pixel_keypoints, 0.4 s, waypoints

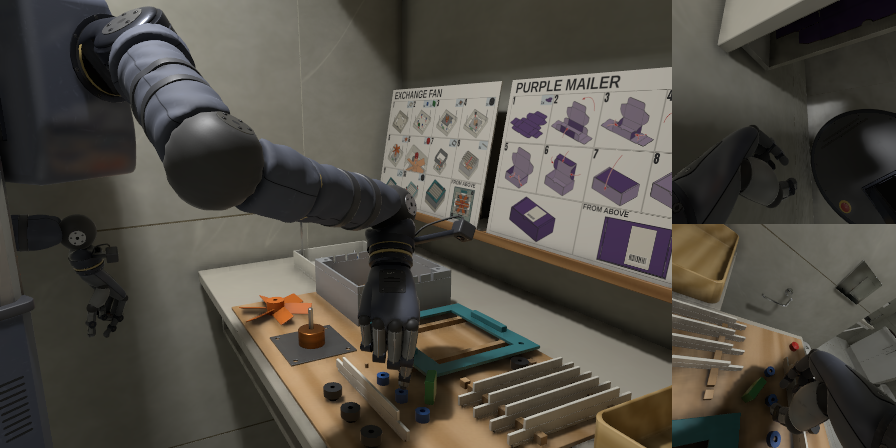R 88 193 683, 3 98 22, -10 22 -97, 13, tips 15 27 124, 15 66 125, 6 43 74, -10 40 66, -22 39 60. L -505 229 1115, -23 97 -11, -49 -21 -85, 10, tips 15 -29 125, 15 -64 125, 6 -44 74, -10 -40 66, -22 -39 60. Base. Camera 1189, -3 -98 -22

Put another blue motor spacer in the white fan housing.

R563619511563734513564757507t500500500i500500500m500500500r499500500l500500500 L280576500260657503270658498t500500500i499499500m500500499r500500500l500500500 B500500500
